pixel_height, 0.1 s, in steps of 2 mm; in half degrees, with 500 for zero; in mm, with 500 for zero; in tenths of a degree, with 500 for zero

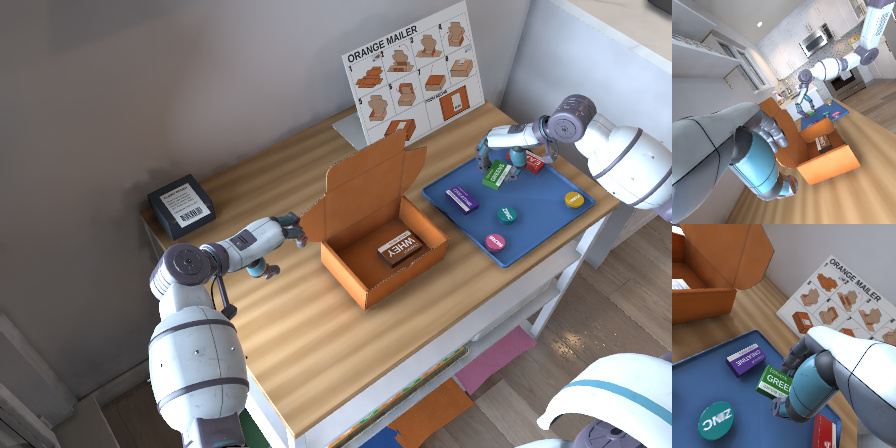R 414 1118 1037, 0 100 2, -83 -1 55, 39, tips 21 24 153, 29 83 155, 5 84 154. L -90 992 690, 34 87 36, -61 50 -62, 55, tips 21 -21 153, 30 -95 155, 6 -96 154. Base. Camera 1996, 1 79 61, 100 -1 0

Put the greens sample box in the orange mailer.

R483176446500505500485t502522495i500487496m500495498 L284254502500500500501t500500500i500499500m500499500 B500500500
